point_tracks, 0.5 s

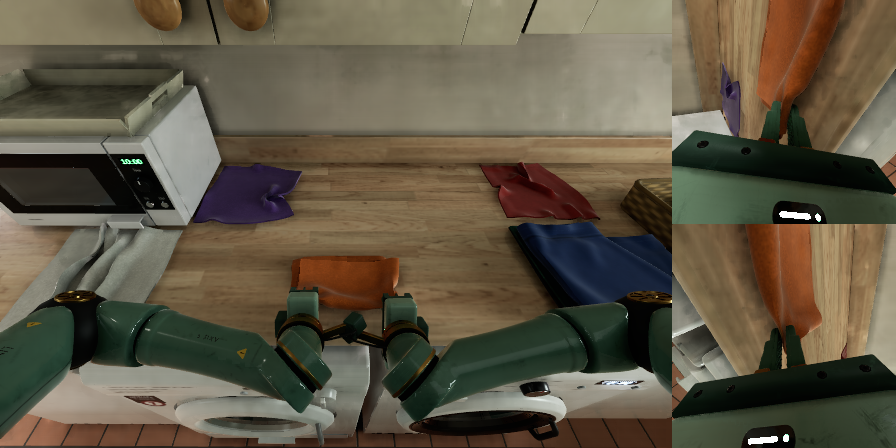R 102 161 555, 0 -14 99, 0 -99 -14, 8. L -53 150 553, -1 -15 99, 1 99 15, 11. Base. Head 0 46. Camera 1455, 0 -70 -72
0: (400.7, 337.4, 0.436)
1: (386.3, 310.9, 0.557)
2: (386.6, 297.5, 0.553)
10: (301.6, 330.8, 0.434)
11: (308.3, 306.3, 0.555)
12: (307.9, 291.2, 0.550)
base: (0.000, 0.000, 0.000)
head: (0.001, 0.799)

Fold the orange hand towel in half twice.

0: (400.7, 339.9, 0.437)
1: (386.4, 312.5, 0.558)
2: (386.7, 299.9, 0.554)
10: (301.6, 339.6, 0.438)
11: (308.2, 311.9, 0.559)
12: (307.9, 299.9, 0.555)
